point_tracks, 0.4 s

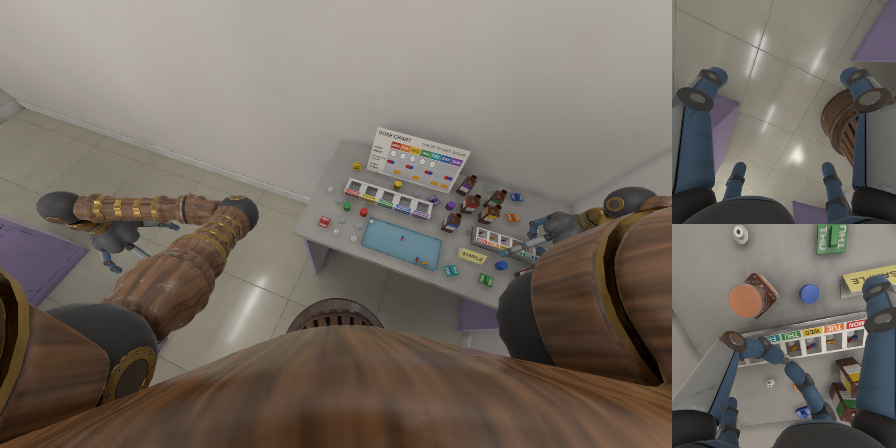R 698 79 791, -1 45 89, -22 -87 44, 9, tips 0 -14 162, 132 0 168, 0 15 162, -132 0 169. L -681 85 816, 0 45 90, 67 -66 33, 195, tips 0 110 179, 110 0 179, 0 -110 179, -110 0 179. Camera 840, 0 -45 -90
0: (566.2, 231.3, 0.684)
1: (537.0, 249.5, 0.784)
2: (531.9, 241.8, 0.797)
3: (0.000, -0.014, 0.162)
4: (0.132, 0.000, 0.168)
5: (0.000, 0.015, 0.162)
6: (-0.132, 0.000, 0.169)
10: (117.9, 233.1, 0.709)
11: (173.5, 226.6, 0.852)
12: (116.8, 268.3, 0.780)
13: (0.000, 0.110, 0.179)
14: (0.110, 0.000, 0.179)
15: (0.000, -0.110, 0.179)
16: (-0.110, 0.000, 0.179)

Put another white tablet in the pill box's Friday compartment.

0: (557.1, 235.6, 0.746)
1: (531.0, 251.6, 0.847)
2: (527.1, 245.2, 0.858)
3: (0.000, -0.012, 0.161)
5: (0.000, 0.014, 0.161)
6: (-0.132, 0.000, 0.168)
10: (118.0, 233.0, 0.709)
11: (173.6, 226.6, 0.852)
12: (116.9, 268.2, 0.781)
